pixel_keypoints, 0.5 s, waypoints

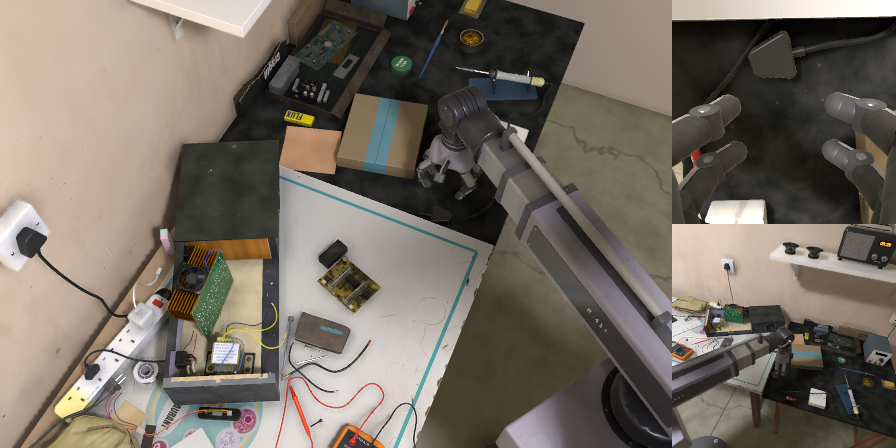R 239 -91 1489, 2 50 87, -91 -35 22, 55, tips 19 -36 146, 18 35 146, -18 36 147, -18 -36 147. Camera 2032, -2 -53 -85

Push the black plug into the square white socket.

R615404489626462489589446489t500500500i500500500m500500500r500500500
